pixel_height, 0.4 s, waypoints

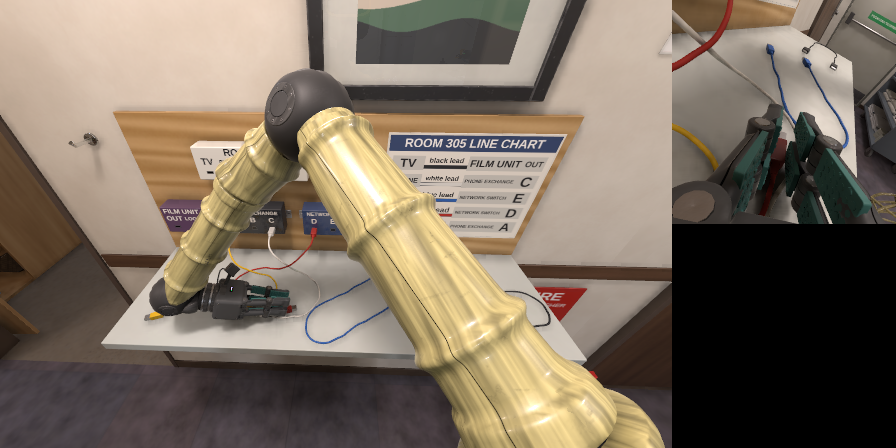R -136 537 409, 92 35 18, 24 -14 -96, 14. Head -7 36. Camera 572, 0 59 81, 100 0 0

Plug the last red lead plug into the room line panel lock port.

R278293063500497502486
